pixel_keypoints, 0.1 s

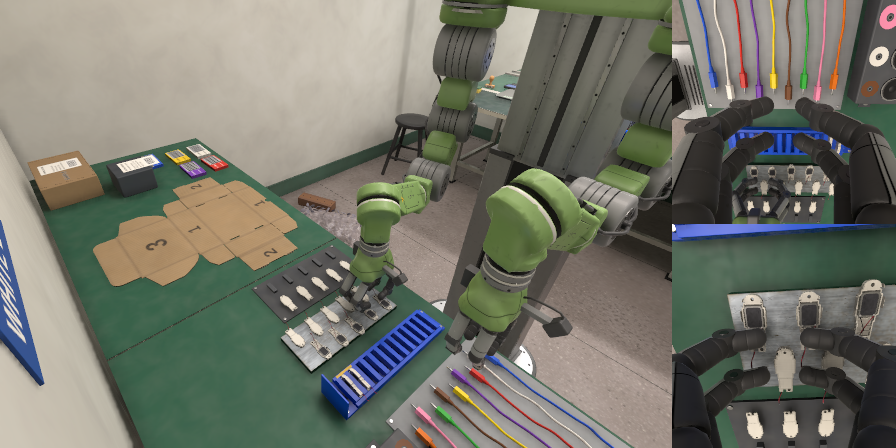R 73 171 819, -2 81 58, -76 36 -53, 25, tips 19 -21 131, 18 21 130, -18 20 130, -18 -20 130. L 213 189 555, -3 81 59, -75 37 -55, 18, tips 18 17 147, 18 -17 146, -18 -17 146, -18 17 146. Base. Camera 636, 2 -81 -59

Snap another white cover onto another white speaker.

R535549496t500500500i500500500m500500500r500500499 L659600500628693498644670502t500500500i500500500m500500500r500500500 B500500500
